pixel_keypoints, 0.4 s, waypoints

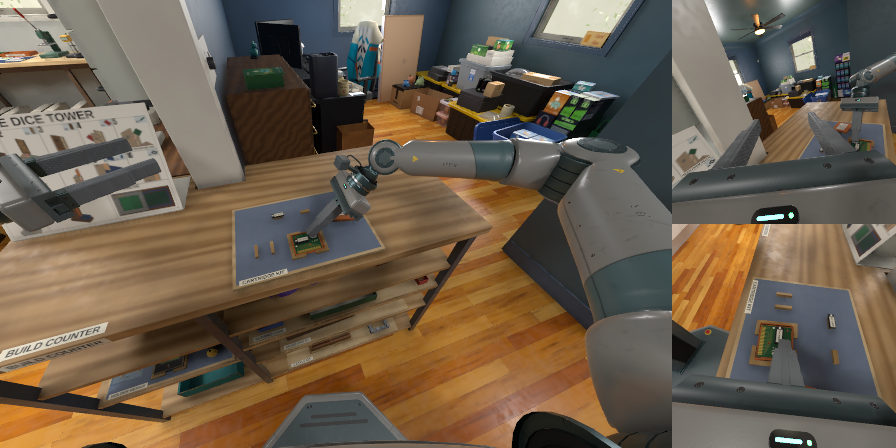R -62 18 591, -66 64 39, -26 -69 67, 0. L -362 -123 405, 56 -54 63, 81 49 -31, 88. Camera 470, 0 -70 -72

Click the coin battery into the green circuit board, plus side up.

R506458483476511483474500492 L210440504317416503285381503
